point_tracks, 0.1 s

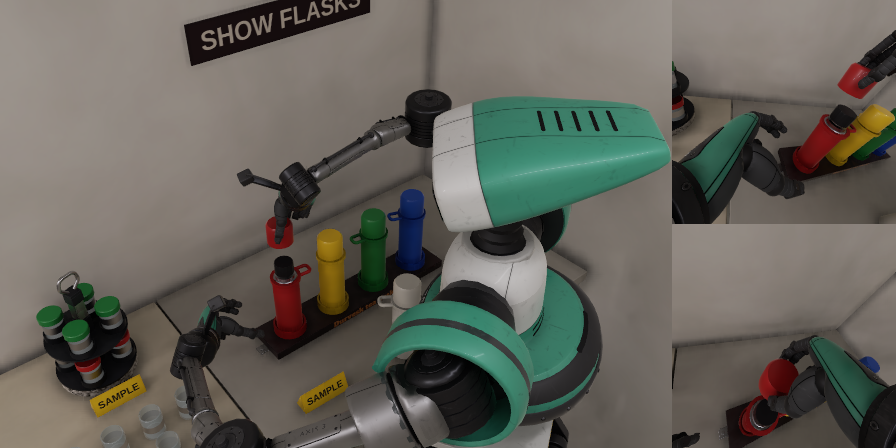R -118 9 1392, -23 76 60, 6 -61 79, 49, tips 15 14 124, 24 78 125, 6 78 125, -10 42 56, -22 41 51. L -186 200 1353, 67 14 73, 61 46 -65, 80, tips 15 1 124, 24 -94 126, 6 -94 125, -10 -40 66, -21 -39 59. Base. Camera 1116, -3 -80 -60
0: (290.1, 182.0, 1.320)
1: (277.5, 237.1, 1.365)
2: (281.8, 217.3, 1.419)
3: (0.015, 0.014, 0.124)
4: (0.024, 0.078, 0.125)
5: (0.006, 0.078, 0.125)
6: (-0.010, 0.042, 0.056)
7: (-0.022, 0.041, 0.051)
10: (197.5, 317.2, 1.266)
11: (257.9, 333.1, 1.321)
12: (233.1, 306.3, 1.386)
13: (0.015, 0.001, 0.124)
14: (0.024, -0.094, 0.126)
15: (0.006, -0.094, 0.125)
16: (-0.010, -0.040, 0.066)
17: (-0.021, -0.039, 0.059)
base: (0.000, 0.000, 0.000)

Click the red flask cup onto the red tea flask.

0: (290.5, 192.7, 1.300)
1: (278.7, 246.7, 1.349)
2: (281.2, 230.6, 1.392)
3: (0.018, 0.048, 0.115)
4: (0.022, 0.060, 0.122)
5: (0.006, 0.060, 0.120)
6: (-0.011, 0.042, 0.056)
7: (-0.021, 0.041, 0.051)
10: (197.7, 318.0, 1.267)
11: (258.1, 333.7, 1.321)
12: (233.3, 307.1, 1.386)
15: (0.006, -0.094, 0.126)
17: (-0.021, -0.039, 0.060)
